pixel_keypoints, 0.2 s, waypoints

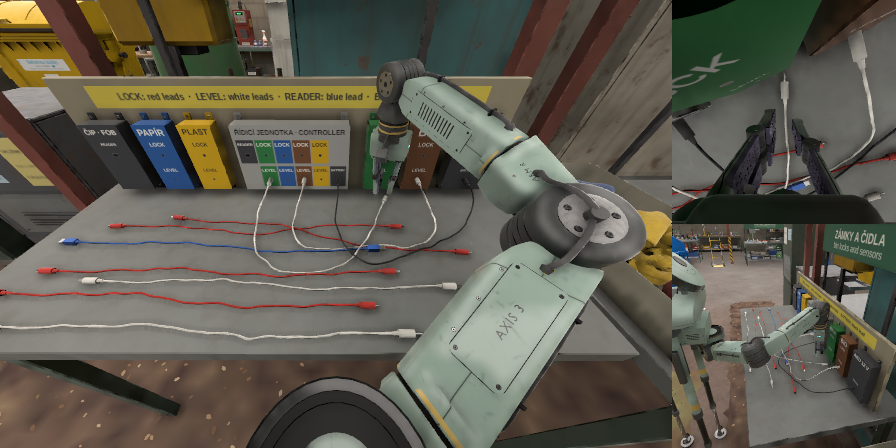R 130 -104 609, 3 70 71, 91 28 -31, 21. Base. Head 0 42. Camera 408, 0 -74 -67

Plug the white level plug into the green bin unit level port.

R553382505539441505554446505 B500500500
